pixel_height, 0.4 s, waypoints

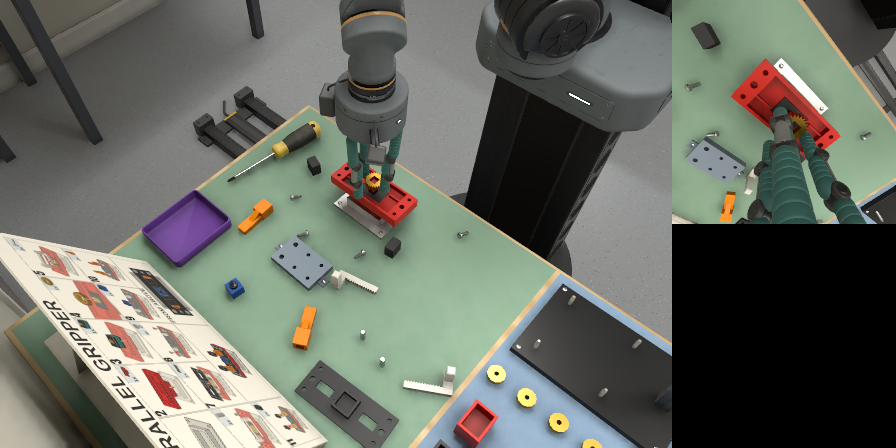R 30 723 588, 0 100 -1, 71 1 70, 36. Base. Camera 809, -3 82 57, 100 3 0

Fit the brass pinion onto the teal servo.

R368182081501500499497 B500500500
